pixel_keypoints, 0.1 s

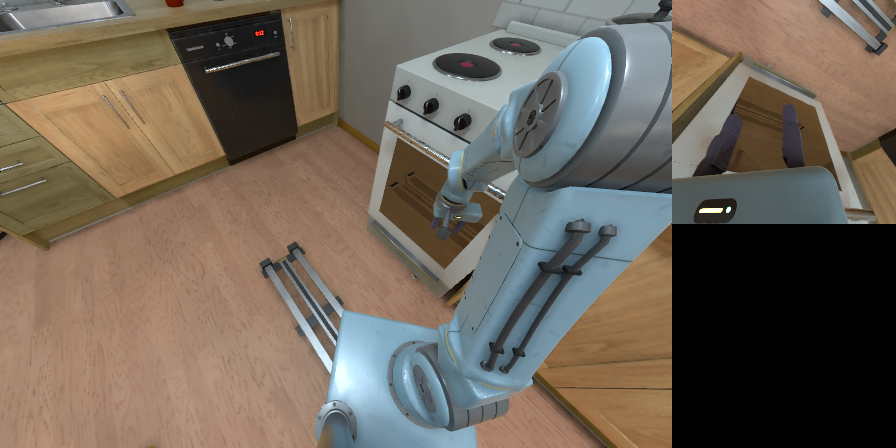R 279 2 622, 0 58 81, -98 -16 12, 50. Base. Head 12 54. Camera 1345, 0 -58 -81

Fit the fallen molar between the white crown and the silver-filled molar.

R613463531 B500500500 E499500
